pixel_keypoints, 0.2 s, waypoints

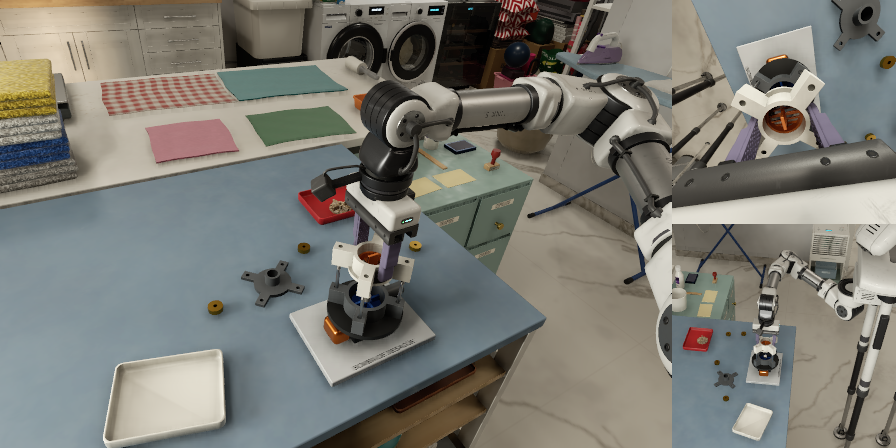R 54 51 644, -7 80 59, -49 -55 68, 58. Base. Camera 582, 7 -80 -60

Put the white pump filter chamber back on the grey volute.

R546452505548575510523533499 B500500500
